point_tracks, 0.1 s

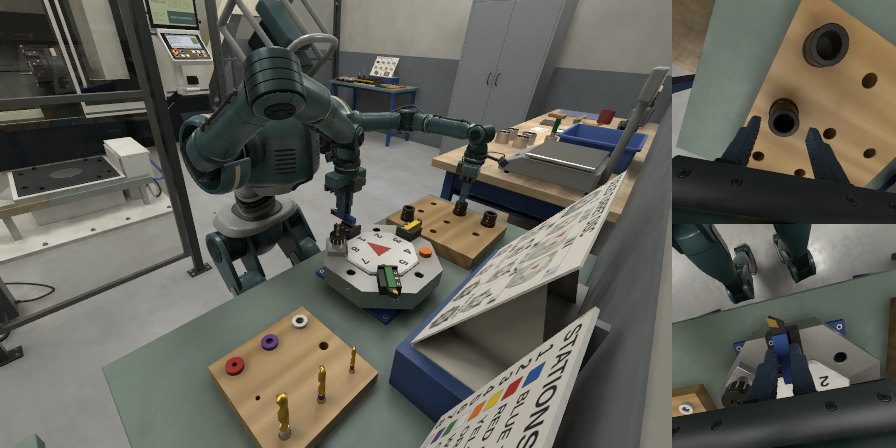R 22 -33 849, -4 86 51, 71 -33 62, 15. L 438 -96 1045, -4 86 51, -51 42 -75, 55. Base. Camera 1350, 4 -86 -51
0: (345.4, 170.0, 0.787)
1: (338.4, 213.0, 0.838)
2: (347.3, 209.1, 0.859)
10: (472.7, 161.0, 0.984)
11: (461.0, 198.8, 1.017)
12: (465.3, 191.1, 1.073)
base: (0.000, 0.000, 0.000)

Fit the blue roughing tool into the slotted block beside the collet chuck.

0: (344.9, 173.4, 0.791)
1: (340.2, 215.1, 0.847)
2: (345.2, 212.7, 0.859)
10: (470.8, 166.8, 0.995)
11: (459.3, 204.0, 1.028)
12: (463.6, 196.1, 1.084)
